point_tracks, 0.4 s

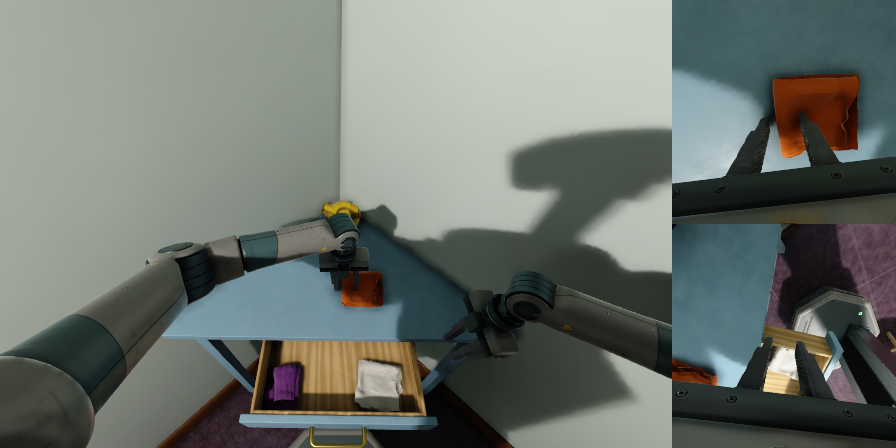R 286 298 702, -24 65 72, 7 75 -65, 35. L 29 188 870, 6 66 75, 100 -3 -6, 46. Base. Head 0 49. Camera 1597, 0 -66 -75
0: (482.0, 325.5, 0.615)
1: (448.5, 333.4, 0.720)
2: (456.1, 356.7, 0.684)
10: (343.0, 263.1, 0.780)
11: (355.5, 284.8, 0.868)
12: (333.9, 285.1, 0.872)
base: (0.000, 0.000, 0.000)
head: (0.000, 0.848)

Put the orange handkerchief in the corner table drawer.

0: (481.9, 325.5, 0.615)
1: (448.4, 333.4, 0.720)
2: (456.0, 356.7, 0.684)
10: (344.6, 264.3, 0.785)
11: (355.5, 285.8, 0.873)
12: (337.3, 286.2, 0.877)
